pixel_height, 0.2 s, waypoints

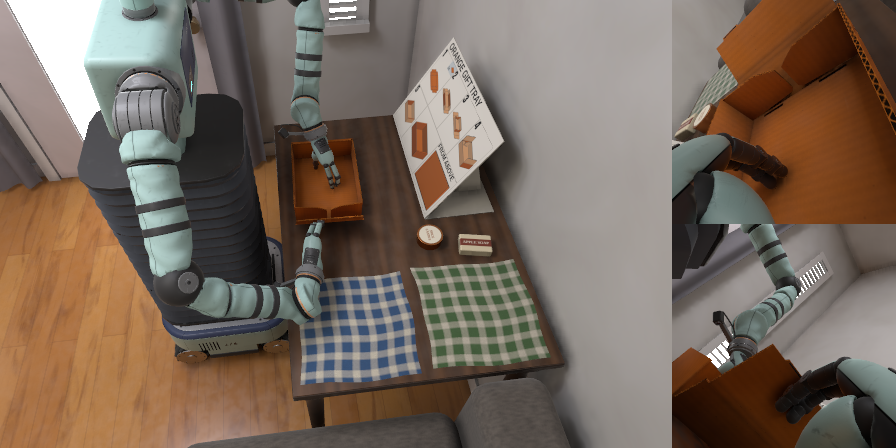R -56 1013 733, 16 58 80, 12 -81 57, 50, tips 12 8 104, 17 71 106, 4 71 105. L -41 1049 975, 2 100 -1, -58 2 82, 76, tips 13 5 104, 18 -83 106, 4 -83 105. Base. Camera 1063, -1 79 61, 100 1 0

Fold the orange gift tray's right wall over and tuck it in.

R318231057503497499501t500501500i500500500m500501500 L324175010501500501501t500499500i500500500m500499501 B500500500
